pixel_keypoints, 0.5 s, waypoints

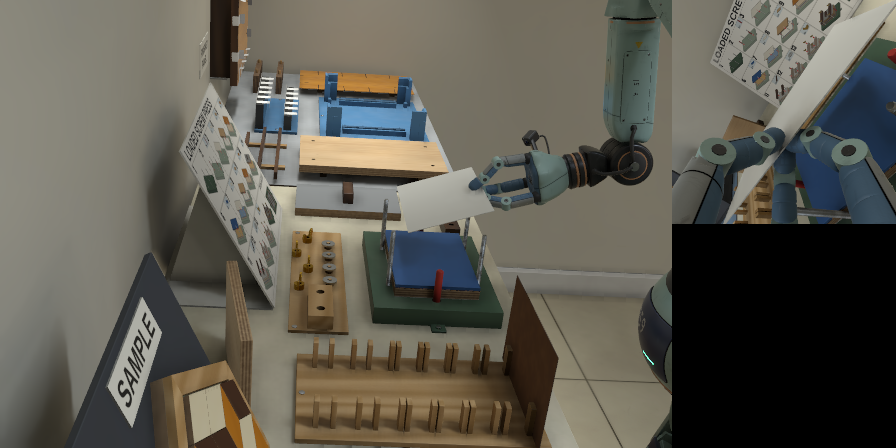R 241 -58 1435, -98 20 5, 20 89 40, 0, tips 0 -7 146, 6 4 145, -6 4 146. Base. Camera 671, 7 -92 -40

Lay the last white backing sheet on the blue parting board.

R693468511625491513628511515t501516491i483490488m514485488 B500500500
